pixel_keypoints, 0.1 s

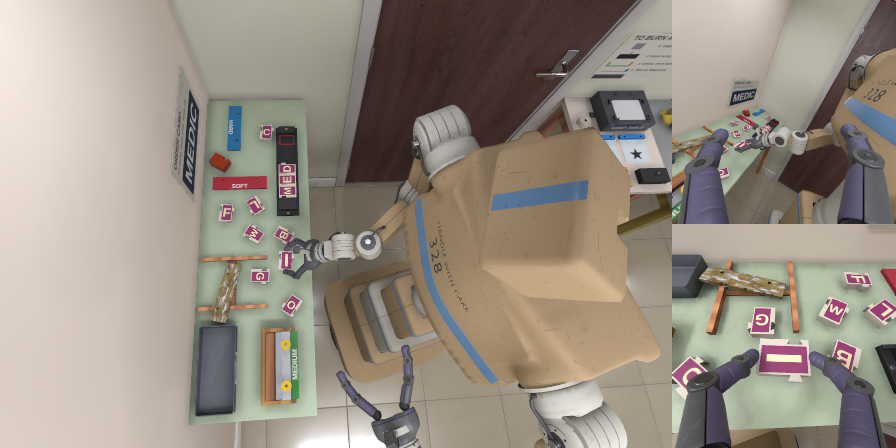R -155 115 1206, -75 21 63, 1 -95 32, 55, tips 0 -36 146, 0 35 146. L 76 289 776, -35 -87 34, 87 -44 -23, 126, tips 0 75 146, 0 -74 147. Base. Camera 1258, 7 -32 -95

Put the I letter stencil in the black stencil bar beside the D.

R477544499450566501451539497t500515497i500479495 L560803499 B501496503
